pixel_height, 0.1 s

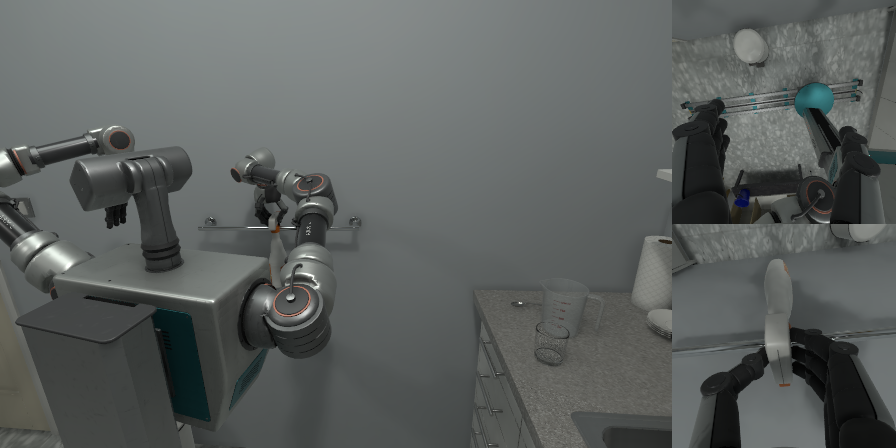R -244 410 1304, 2 94 35, -99 -2 14, 18, tips 0 -22 144, 23 13 146, 0 13 146, -23 14 147. L -586 321 1034, 0 100 0, 94 0 -33, 126, tips 0 76 145, 23 -74 147, 0 -74 147, -23 -74 147. Base. Camera 722, -1 32 95, 100 4 0

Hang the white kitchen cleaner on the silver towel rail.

R272220305501500500485t500525489i500485493m500485493r500488495 L134222402 B500500500
